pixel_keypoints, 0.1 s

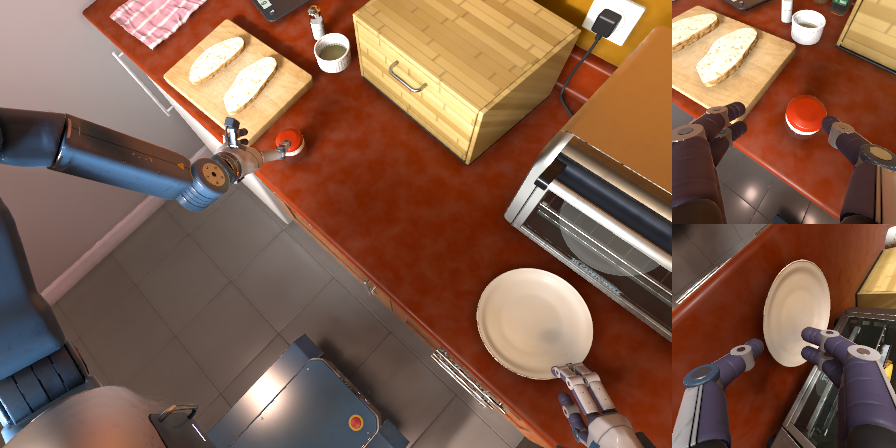R 367 258 659, -4 -37 93, -20 -91 -37, 40, tips 0 -31 145, 12 27 147, -12 27 147. L -155 -176 887, 30 -48 83, 95 19 -23, 82, tips 0 50 146, 12 -49 147, -12 -49 147. Camera 830, -15 -35 -92

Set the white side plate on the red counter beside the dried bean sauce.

R775828521729754517726715523t500502500i500501500m500501500 L399405500450381499405371501t500500500i500499500m500500500
